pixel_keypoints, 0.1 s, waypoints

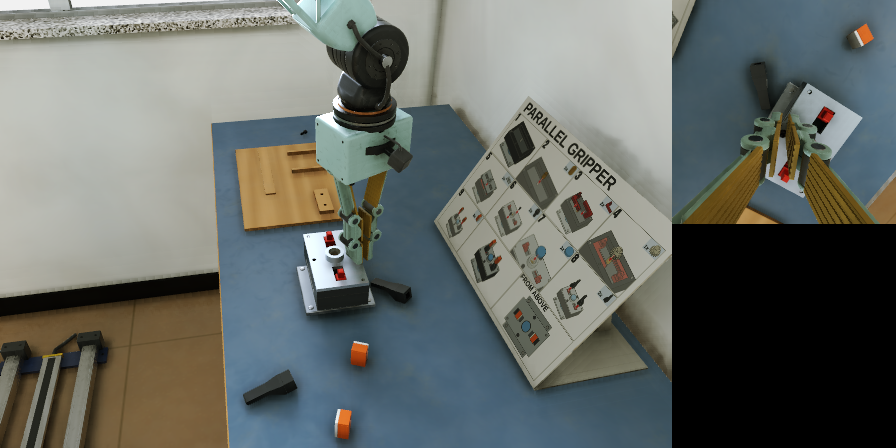R 39 38 967, 0 80 61, -82 34 -45, 7. Camera 710, 1 -80 -60

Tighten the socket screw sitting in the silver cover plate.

R523444499526532494515535502
